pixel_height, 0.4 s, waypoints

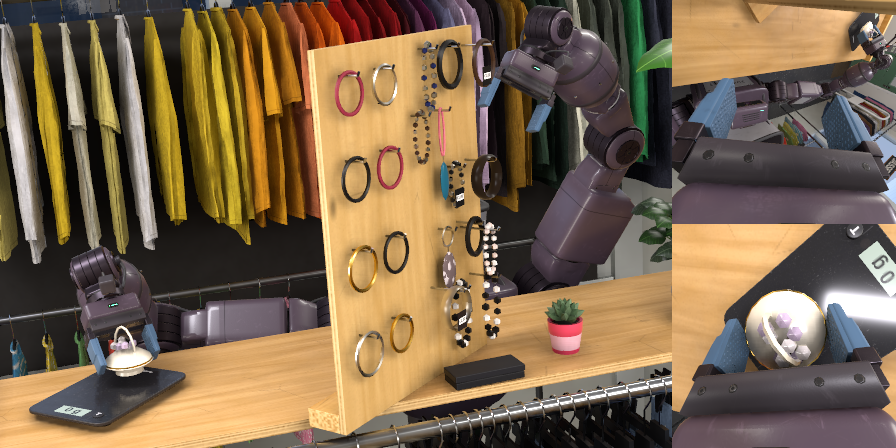R -401 583 1614, 35 74 -57, -86 1 -51, 83. L 294 252 1823, -48 84 -27, -84 -52 -13, 94. Camera 646, -2 23 97, 100 8 0

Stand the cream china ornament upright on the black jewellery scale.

R109361061500502501495 L510112393500500500500
